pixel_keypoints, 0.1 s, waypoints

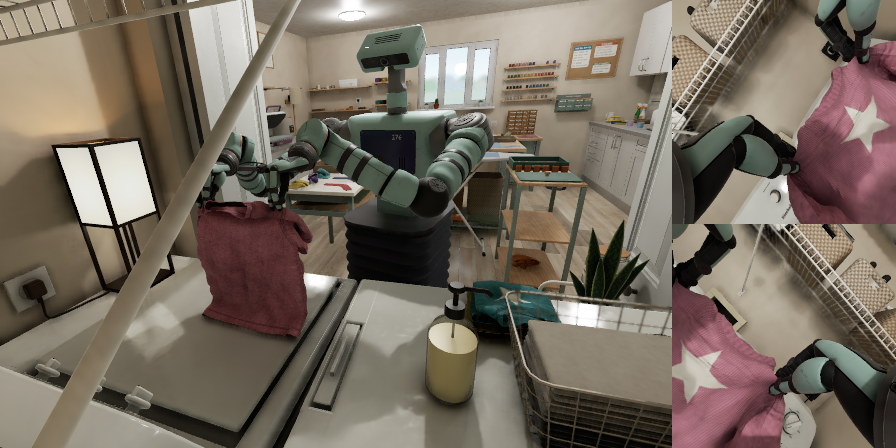R -279 -44 699, -11 97 -24, -24 -26 -94, 0, tips 13 33 106, 18 43 106, 2 40 105. L -120 -38 651, -8 99 -14, 50 16 85, 0, tips 13 -31 106, 19 -42 105, 3 -38 106. Base. Camera 470, -6 -93 -35

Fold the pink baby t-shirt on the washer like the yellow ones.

R363369418349451399342444397t503532486i498481491m502492495 L432359412426451393418446390t503471487i497518491m501507495 B500500500
